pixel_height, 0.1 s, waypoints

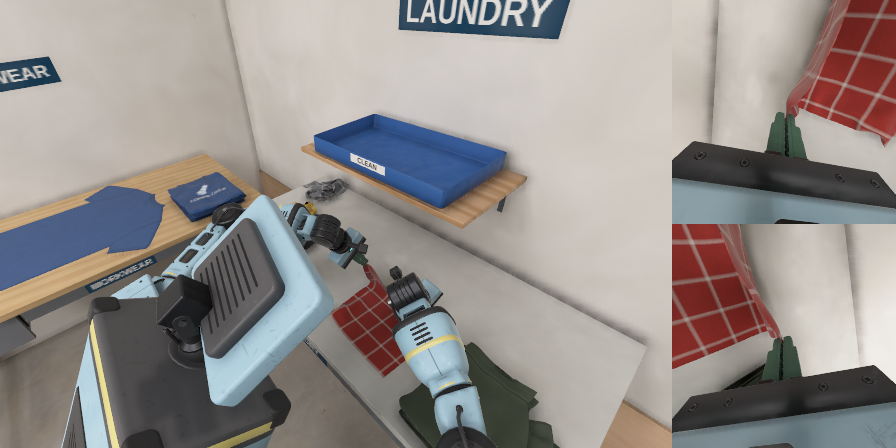R 203 710 562, 39 82 43, 68 -57 46, 2. L 45 713 765, 50 82 27, -62 56 -55, 2. Base. Camera 860, -3 59 80, 100 6 0

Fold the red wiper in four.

R408331118499500501498 L345277116500500501498 B500500500
